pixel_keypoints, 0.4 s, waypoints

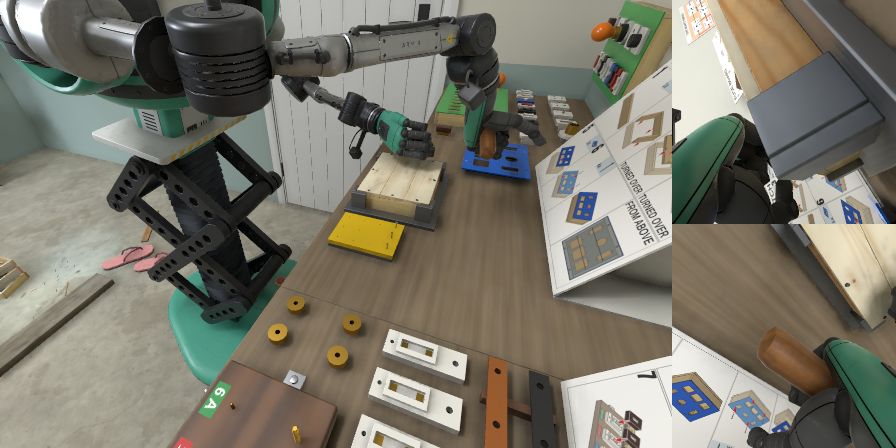R 320 -130 555, 92 37 16, -33 47 82, 12, tips 26 14 124, 21 42 64, 5 40 64, -10 36 61, -20 35 60. L 217 -164 687, 99 17 -1, 12 -62 78, 0, tips 18 -40 106, 20 -51 108, 6 -44 70, -10 -41 62, -21 -40 56. Base. Camera 1185, -2 -78 -62

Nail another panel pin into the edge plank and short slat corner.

R626342500690377507679391500t500501500i500501499m500501500r499501494l503502495 L545378517598388517600394518t500500499i500502498m500500500r500500500l500500500
